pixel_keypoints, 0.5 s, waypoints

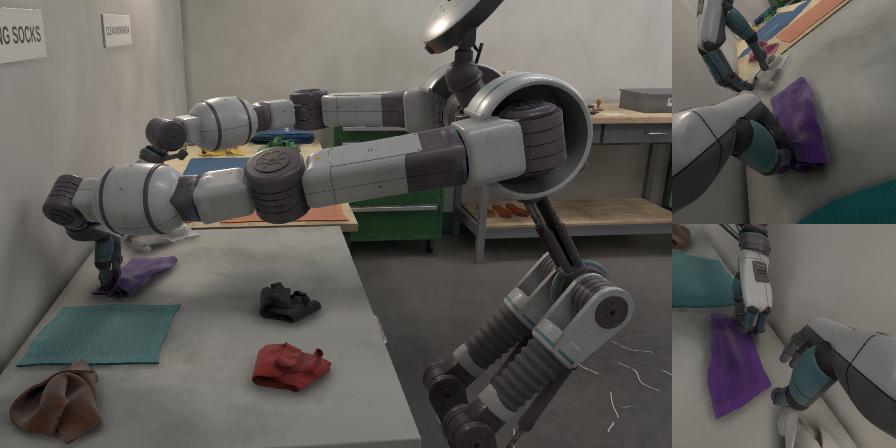R -518 5 1610, 0 95 30, -80 18 -58, 49, tips 21 23 153, 30 93 154, 6 93 154. L -526 130 1462, 0 95 30, 4 30 -95, 3, tips 22 -50 150, 29 -74 154, 5 -74 153. Base. Camera 1394, 1 -95 -30

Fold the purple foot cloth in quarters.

R293433500311498501282505499t500501500i500500500 L269501498273577500276572495t502489497i500512496m501507498
